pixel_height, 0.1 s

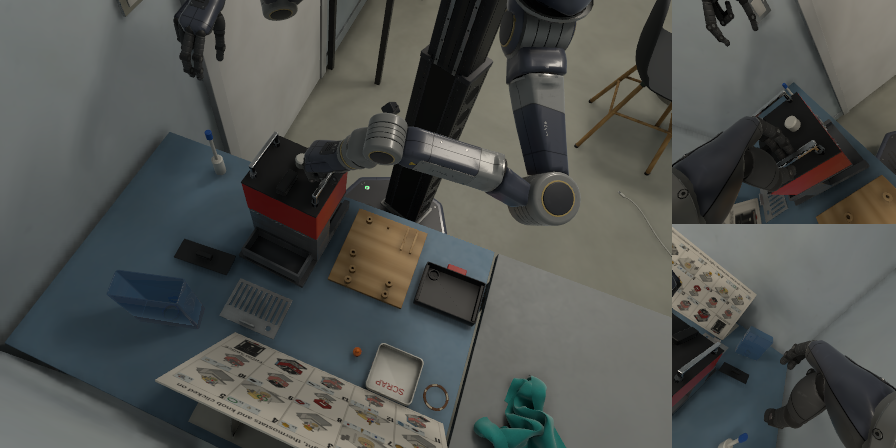R -241 648 726, -10 97 -24, -38 -26 -89, 70, tips 15 4 124, 24 89 125, 7 89 125, -10 40 66, -21 39 59. L 7 778 541, 0 100 1, 89 1 -46, 15, tips 15 -32 125, 24 -61 125, 6 -61 126, -10 -43 56, -22 -42 51. Base. Camera 1068, 3 88 48, 100 -4 0

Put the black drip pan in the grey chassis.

R207062421500500500501t500500500i500500500r500500500l500500500 L325175291500500500502t500500500i500499500m500498499r500501503l501503503 B500500500
